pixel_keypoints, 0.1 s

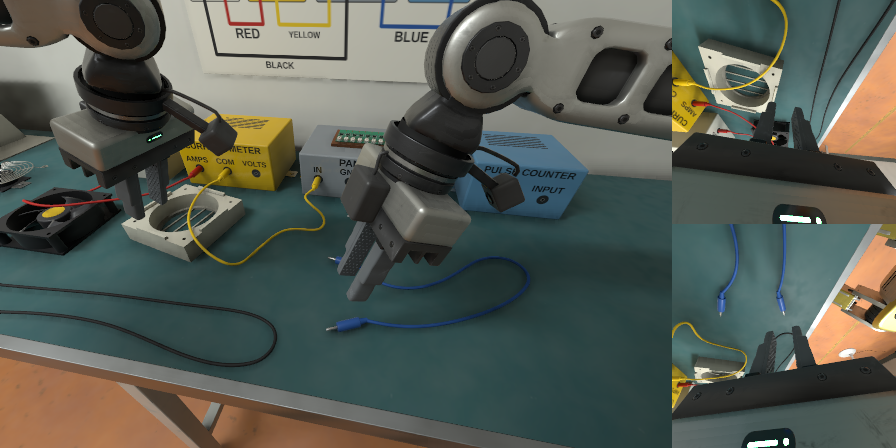R 19 54 295, -35 78 51, 27 61 -75, 24. L -232 -29 353, -34 63 69, -37 59 -72, 24. Base. Head 6 39. Camera 318, 0 -78 -63

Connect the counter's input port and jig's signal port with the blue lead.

R573434513 L298332500
